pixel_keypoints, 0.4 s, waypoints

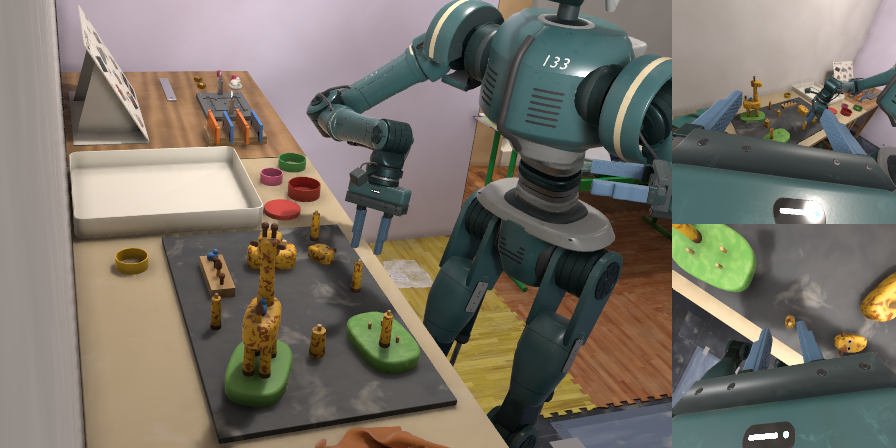R 59 39 1509, -22 96 20, -90 -27 33, 36. L 383 -69 1155, -95 -15 25, 29 -30 91, 110. Base. Camera 845, 9 -88 -46

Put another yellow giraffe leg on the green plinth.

R543438508542534509516522509 L847446500 B500500500
